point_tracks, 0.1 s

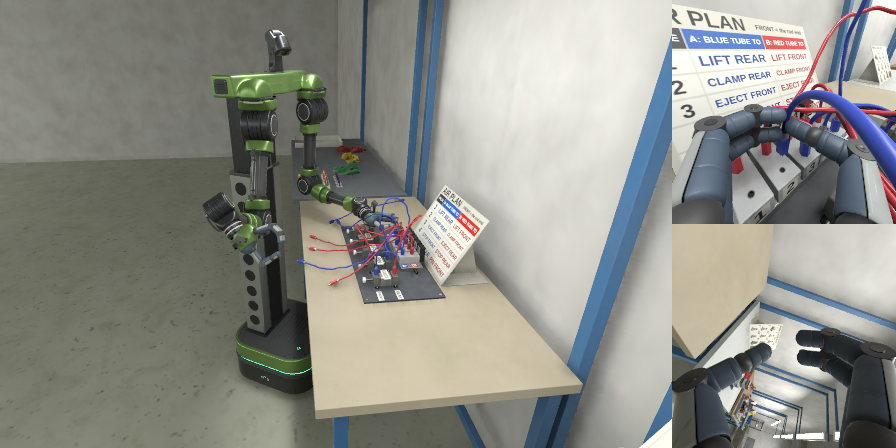R -160 72 1133, 96 24 -15, 24 -97 -5, 24, tips 0 -21 130, 12 20 130, -12 20 131. L 262 4 1652, 83 26 -49, -55 41 -73, 0, tips 0 10 130, 12 -6 131, -12 -8 131. Base. Camera 804, 0 -91 -40
0: (244.1, 237.2, 1.151)
1: (279.7, 254.4, 1.134)
2: (283.1, 240.1, 1.132)
3: (0.000, -0.021, 0.130)
4: (0.012, 0.020, 0.130)
5: (-0.012, 0.020, 0.131)
10: (371.0, 217.1, 1.711)
11: (394.3, 224.9, 1.645)
12: (396.3, 223.0, 1.660)
13: (0.000, 0.010, 0.130)
14: (0.012, -0.006, 0.131)
15: (-0.012, -0.008, 0.131)
base: (0.000, 0.000, 0.000)

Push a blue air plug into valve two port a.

0: (244.1, 237.2, 1.151)
1: (279.7, 254.4, 1.134)
2: (283.1, 240.0, 1.132)
3: (0.000, -0.022, 0.129)
5: (-0.012, 0.020, 0.130)
10: (371.2, 216.3, 1.711)
11: (394.2, 226.1, 1.649)
12: (396.3, 224.4, 1.664)
13: (0.000, 0.006, 0.127)
14: (0.012, -0.003, 0.129)
15: (-0.012, -0.005, 0.129)
